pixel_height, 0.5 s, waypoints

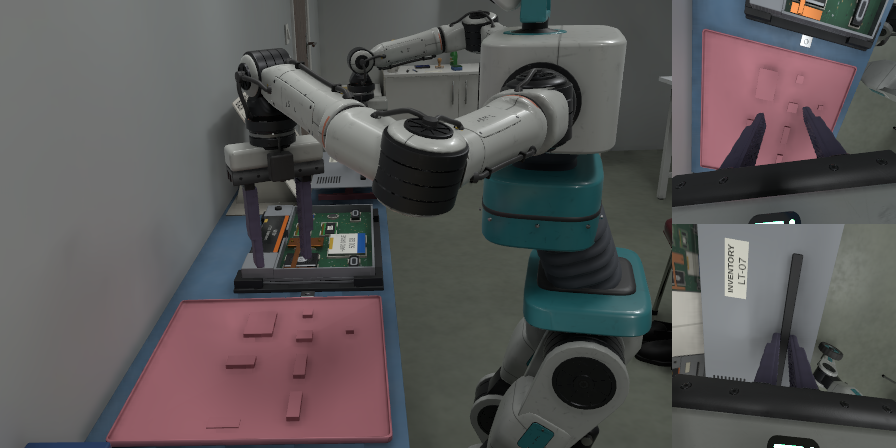R 53 439 1618, 0 100 0, 100 0 -4, 13. L -94 366 862, 1 100 0, 94 -1 33, 60. Base. Camera 503, -1 35 94, 100 4 0

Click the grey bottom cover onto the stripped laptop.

R357169088500500500487 L281252137 B500500500
